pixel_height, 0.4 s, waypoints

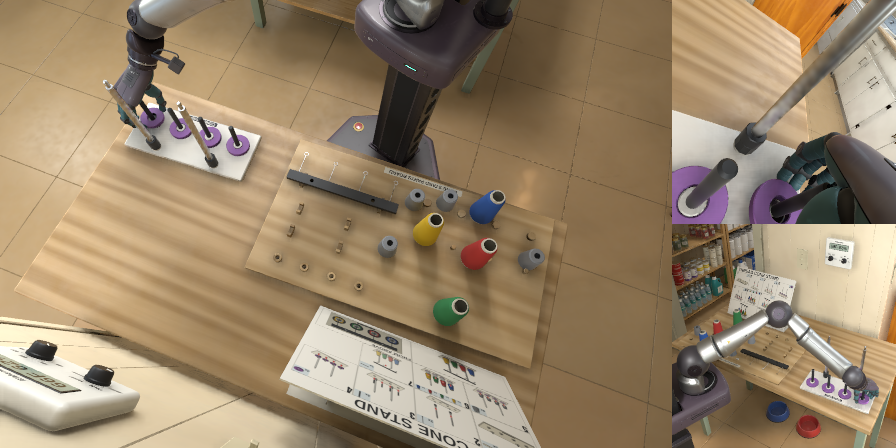R -448 830 583, -1 100 -1, -65 -2 -76, 51, tips 15 13 124, 21 79 125, 4 80 125, -12 74 122, -28 90 109. Base. Camera 871, 2 94 34, 100 -2 0

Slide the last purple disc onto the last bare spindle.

R152117032500501500505t500497500i500504500m500503500r500504500l500503499 B500500500
